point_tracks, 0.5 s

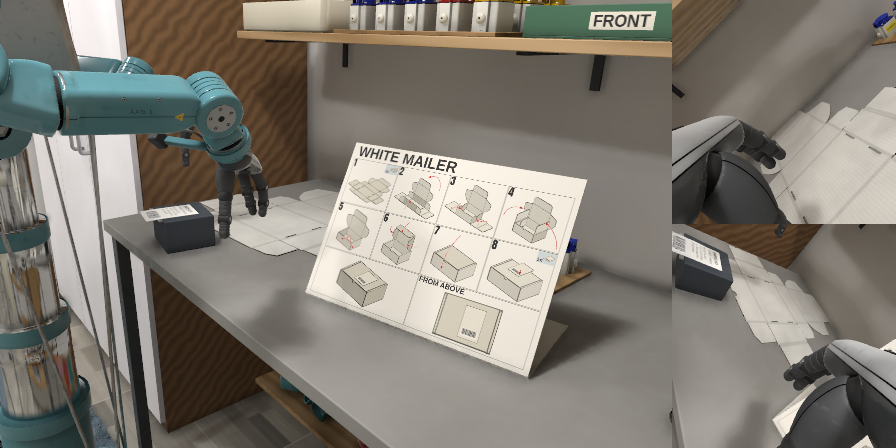R -153 -8 893, -2 94 33, 28 -31 91, 96, tips 15 -12 123, 21 106 124, 4 106 125. L -291 -161 1257, 17 89 43, -80 38 -46, 95, tips 15 8 124, 21 -102 125, 4 -102 126. Base. Camera 1269, 2 -94 -33
0: (237.0, 144.6, 0.854)
1: (223.5, 229.8, 0.841)
2: (255.0, 207.9, 0.946)
3: (0.015, -0.012, 0.123)
4: (0.021, 0.106, 0.124)
5: (0.004, 0.106, 0.125)
10: (191.9, 100.5, 1.206)
11: (183.4, 160.6, 1.231)
12: (229.5, 144.3, 1.284)
13: (0.015, 0.008, 0.124)
14: (0.021, -0.102, 0.125)
15: (0.004, -0.102, 0.126)
base: (0.000, 0.000, 0.000)

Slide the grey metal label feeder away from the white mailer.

0: (218.0, 136.2, 0.981)
1: (215.2, 210.7, 0.966)
2: (226.8, 192.2, 1.075)
10: (190.3, 103.8, 1.278)
11: (188.2, 160.8, 1.313)
12: (230.5, 140.9, 1.356)
14: (0.021, -0.101, 0.125)
15: (0.004, -0.103, 0.125)
